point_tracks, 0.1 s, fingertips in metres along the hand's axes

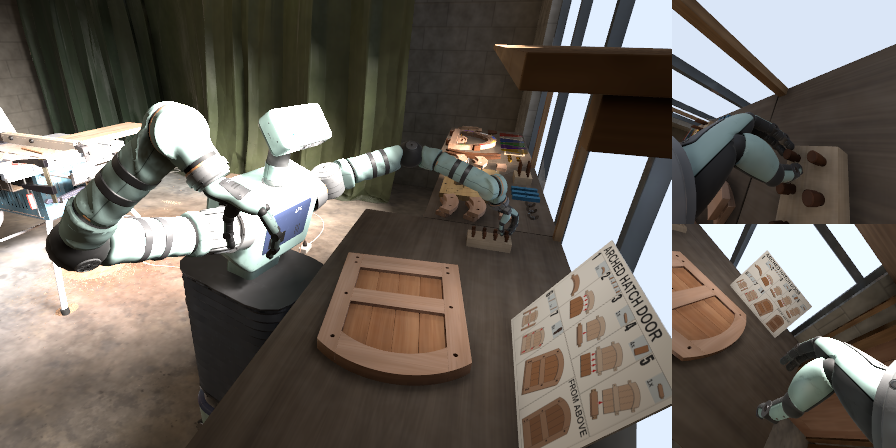R -134 34 610, -2 90 43, 96 13 -25, 59, tips 12 3 104, 18 75 105, 3 75 105. L 590 28 1335, -1 90 43, -90 18 -40, 19, tips 13 -23 104, 20 -54 105, 5 -56 105. Base. Camera 641, 1 -90 -43
0: (244.1, 172.0, 0.559)
1: (228.5, 241.0, 0.620)
2: (273.4, 248.4, 0.600)
3 thumb: (0.012, 0.003, 0.104)
4 index: (0.018, 0.075, 0.105)
5 middle: (0.003, 0.075, 0.105)
10: (512.2, 199.0, 1.283)
11: (500.7, 232.1, 1.327)
12: (509.0, 230.0, 1.343)
13 thumb: (0.013, -0.023, 0.104)
14 index: (0.020, -0.054, 0.105)
15 middle: (0.005, -0.056, 0.105)
base: (0.000, 0.000, 0.000)

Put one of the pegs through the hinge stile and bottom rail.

0: (244.4, 172.2, 0.559)
1: (228.8, 241.2, 0.620)
2: (273.4, 248.6, 0.600)
3 thumb: (0.013, 0.003, 0.104)
10: (512.2, 198.9, 1.283)
11: (501.5, 231.9, 1.328)
12: (508.3, 230.2, 1.341)
13 thumb: (0.013, -0.026, 0.104)
14 index: (0.020, -0.050, 0.105)
15 middle: (0.005, -0.051, 0.105)
